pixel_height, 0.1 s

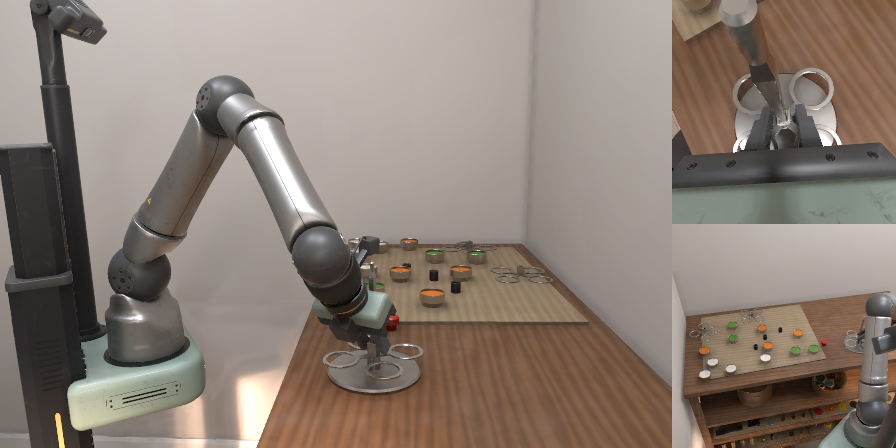R 50 354 812, 33 79 52, 84 0 -54, 27. Base. Camera 406, -1 19 98, 100 3 0

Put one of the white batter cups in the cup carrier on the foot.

R372341054 B500500500
